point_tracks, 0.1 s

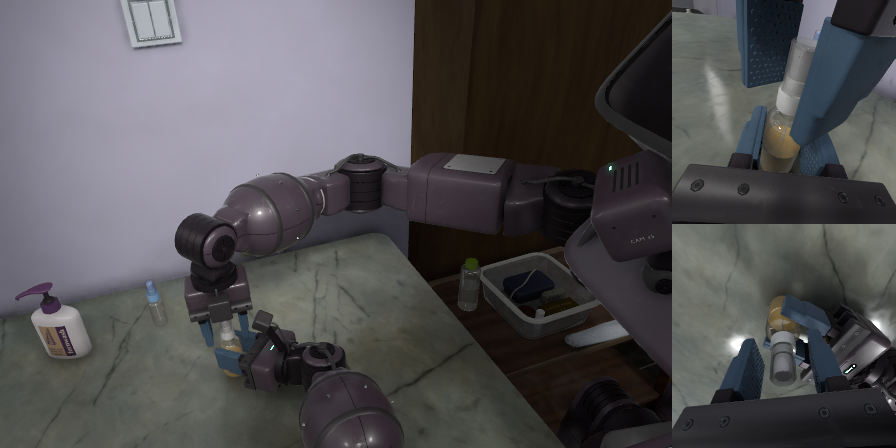R -179 172 829, 6 85 52, 96 -19 20, 46. L -177 213 859, -91 -9 39, 39 -49 78, 35. Camera 664, -5 -86 -51
0: (212.1, 269.3, 0.767)
1: (205.0, 332.9, 0.822)
2: (245.6, 323.8, 0.836)
10: (293.0, 362.8, 0.812)
11: (239.1, 337.8, 0.880)
12: (221.4, 360.0, 0.837)

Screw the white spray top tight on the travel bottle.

0: (212.5, 269.8, 0.767)
1: (207.4, 338.4, 0.813)
2: (243.2, 319.4, 0.847)
10: (292.8, 362.7, 0.811)
11: (238.3, 338.7, 0.878)
12: (222.0, 359.1, 0.839)
